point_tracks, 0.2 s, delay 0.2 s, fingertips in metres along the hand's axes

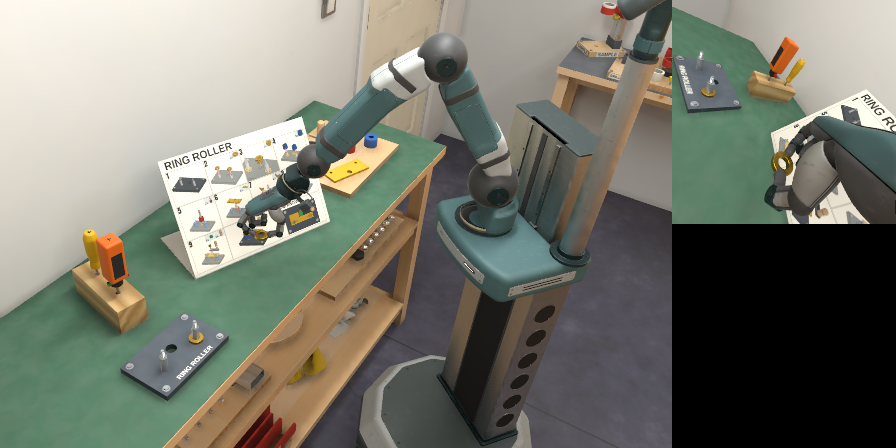R -175 32 1557, -6 82 57, -100 -7 1, 13, tips 18 28 106, 17 68 107, 6 44 64. Base. Camera 1133, 7 -78 -62
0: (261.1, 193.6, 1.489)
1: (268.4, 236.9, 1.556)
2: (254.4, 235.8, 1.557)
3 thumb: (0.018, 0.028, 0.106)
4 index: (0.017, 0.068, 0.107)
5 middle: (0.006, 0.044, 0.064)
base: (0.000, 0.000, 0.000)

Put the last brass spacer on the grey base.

0: (225.9, 226.8, 1.412)
1: (232.4, 270.4, 1.480)
2: (223.5, 270.8, 1.478)
3 thumb: (0.018, 0.035, 0.103)
4 index: (0.018, 0.061, 0.105)
